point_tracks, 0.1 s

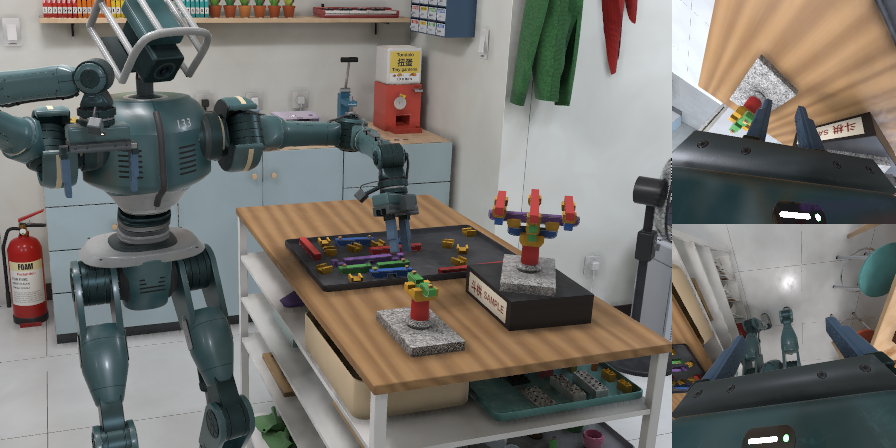R -442 -69 1596, -2 96 29, -90 11 -42, 110. L 146 53 1914, 11 99 -11, 66 1 75, 33. Base. Camera 1551, 2 -96 -29
0: (96.5, 123.6, 1.561)
1: (134.9, 183.5, 1.623)
2: (64.9, 189.9, 1.568)
10: (393.1, 194.0, 1.927)
11: (406.5, 246.1, 1.934)
12: (392.2, 246.4, 1.894)
base: (0.000, 0.000, 0.000)

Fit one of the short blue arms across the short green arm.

0: (96.5, 123.4, 1.561)
1: (134.9, 183.3, 1.623)
2: (64.9, 189.7, 1.568)
10: (391.6, 194.6, 1.948)
11: (402.4, 246.1, 1.964)
12: (391.0, 246.9, 1.920)
